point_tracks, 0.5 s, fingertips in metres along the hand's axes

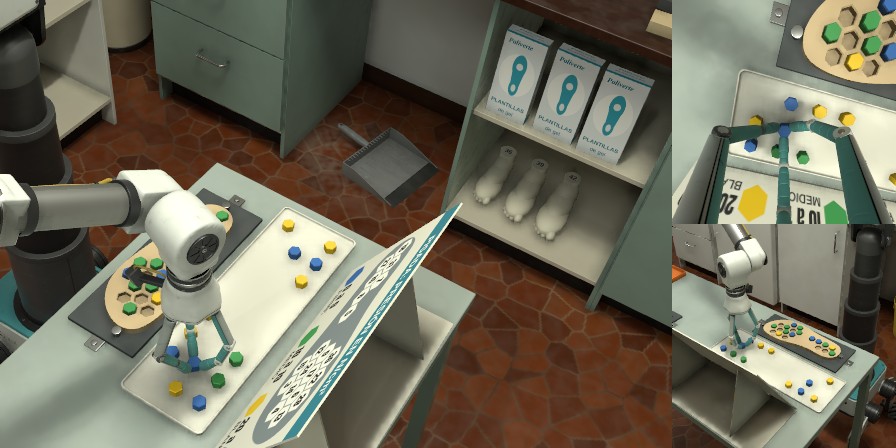R -211 206 1305, -9 67 73, 72 -47 52, 15, tips 0 -14 199, 13 8 199, -11 6 199. Camera 1143, 9 -67 -74
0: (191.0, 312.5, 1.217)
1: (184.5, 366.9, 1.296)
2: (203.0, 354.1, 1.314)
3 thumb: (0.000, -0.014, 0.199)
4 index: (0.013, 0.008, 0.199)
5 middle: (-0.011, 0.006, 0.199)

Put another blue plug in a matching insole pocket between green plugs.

0: (162.2, 276.2, 1.225)
1: (161.5, 330.3, 1.308)
2: (171.5, 322.5, 1.319)
3 thumb: (0.000, -0.008, 0.196)
4 index: (0.005, 0.003, 0.196)
5 middle: (-0.001, 0.001, 0.196)
